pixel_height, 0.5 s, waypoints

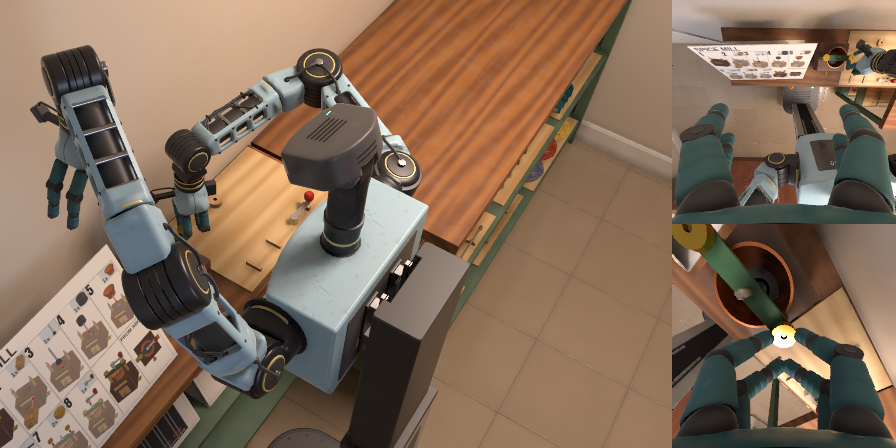R -172 1407 1178, 0 100 0, -36 0 93, 19, tips 16 -17 130, 19 18 131, -19 5 126, -19 -6 126. L -275 989 892, 0 100 0, 51 0 86, 112, tips 19 66 131, 19 -66 131, -19 -66 131, -19 66 131. Base. Camera 1572, 7 76 65, 100 -9 0

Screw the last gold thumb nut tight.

R191226166500501500510t500496500i500505499m500505500r500495500 L093188583
